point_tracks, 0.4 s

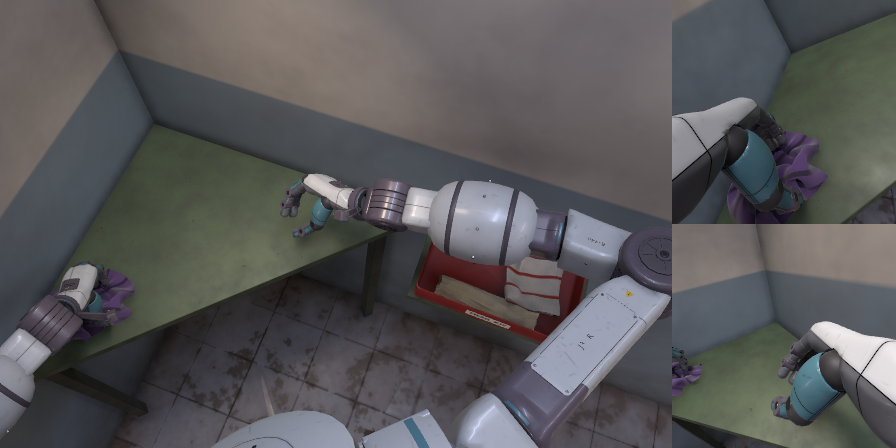R -89 -8 1226, -59 55 59, -39 -83 39, 30, tips 21 33 153, 30 83 154, 6 83 154. L -521 169 1284, 1 42 91, 26 87 -41, 74, tips 21 -11 153, 30 -106 155, 6 -105 154. Base. Camera 1286, 0 -43 -90
0: (325.8, 185.8, 1.156)
1: (297.5, 228.9, 1.217)
2: (289.0, 209.5, 1.236)
3: (0.021, 0.033, 0.153)
4: (0.030, 0.083, 0.154)
5: (0.006, 0.083, 0.154)
10: (78.9, 281.0, 1.175)
11: (103.0, 318.8, 1.264)
12: (98.9, 279.4, 1.303)
13: (0.021, -0.011, 0.153)
14: (0.030, -0.106, 0.155)
15: (0.006, -0.105, 0.154)
base: (0.000, 0.000, 0.000)

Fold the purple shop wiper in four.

0: (326.0, 185.8, 1.155)
1: (297.6, 228.8, 1.217)
2: (289.2, 209.6, 1.236)
3: (0.022, 0.033, 0.153)
10: (85.5, 286.4, 1.204)
11: (108.5, 322.9, 1.294)
12: (104.4, 284.1, 1.333)
13: (0.021, -0.010, 0.153)
14: (0.030, -0.107, 0.155)
15: (0.006, -0.106, 0.154)
